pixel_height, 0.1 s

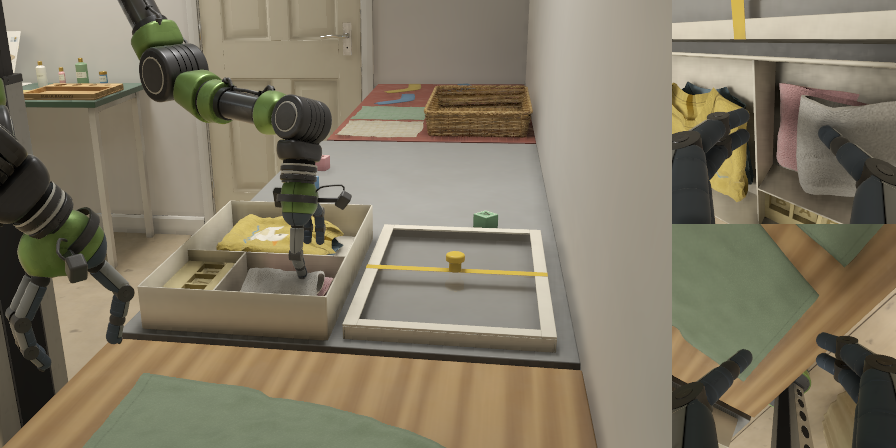R -301 397 784, 0 100 0, -83 0 -56, 65, tips 0 -41 145, 12 40 147, -12 40 147. L -62 479 1261, 7 94 34, -21 34 -91, 70, tips 0 44 146, 12 -43 146, -12 -43 147. Base. Camera 560, -1 32 95, 100 3 0

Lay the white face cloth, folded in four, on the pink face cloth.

R076341163500500500501t500500500i500500500m500500500 L308252077500500500501t500500500i500500500m500500500
